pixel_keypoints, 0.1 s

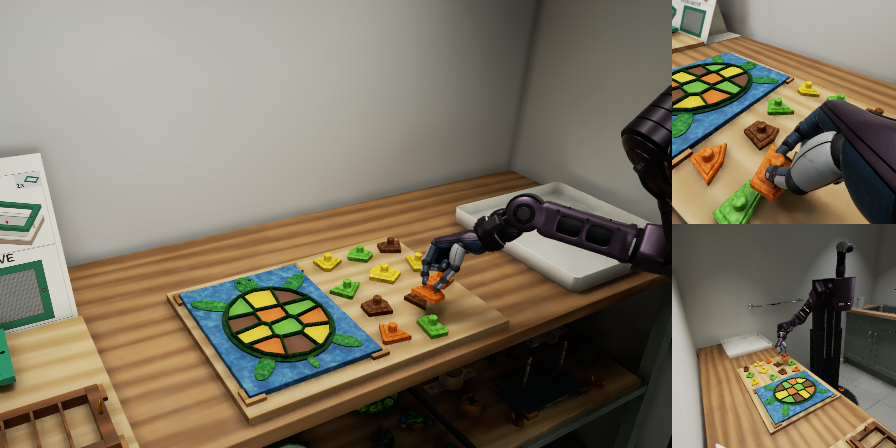R 172 103 1132, -43 90 0, -71 -34 61, 4, tips 13 28 104, 13 52 105, 5 37 58, -8 35 51, -18 34 46. Base. Camera 679, 4 -89 -45

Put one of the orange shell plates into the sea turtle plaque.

R618498489586589497580582496t500504499i500496499m500500501r500500500l500500500 B500500500
